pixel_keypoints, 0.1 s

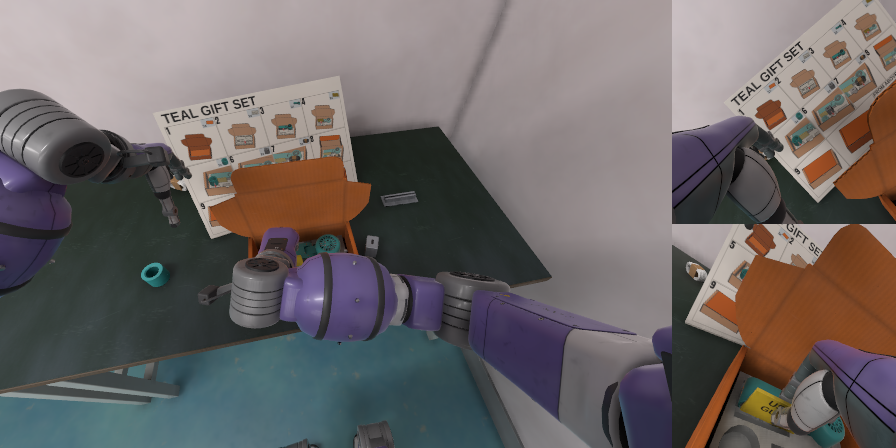R -113 76 551, 0 44 90, -1 -90 44, 0, tips 15 38 125, 17 52 126, 6 45 63, -10 43 55. L -288 -52 476, 0 60 80, 20 79 -58, 96, tips 15 12 123, 21 -106 124, 4 -106 125, -13 -107 122. Base. Head -11 53. Camera 558, 0 -60 -80

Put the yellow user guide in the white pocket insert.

R434521509446561507446547507t503511497i501490497m500500500r500500500 L304372500 B500500500 E500499
